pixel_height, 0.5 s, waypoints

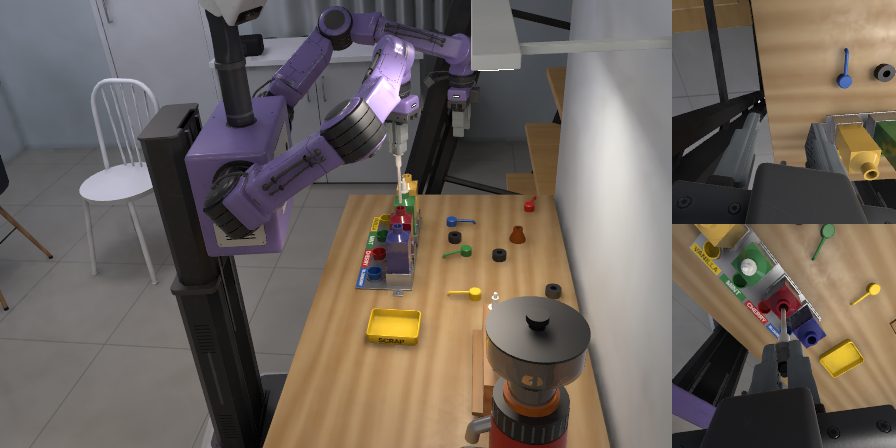R 84 589 1315, 0 100 0, 77 0 -64, 12. L 277 673 1588, 0 100 0, -44 0 -90, 46. Base. Camera 905, -5 51 86, 100 10 0

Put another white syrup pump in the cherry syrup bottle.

R398181225500500499496 L461127233 B500500500
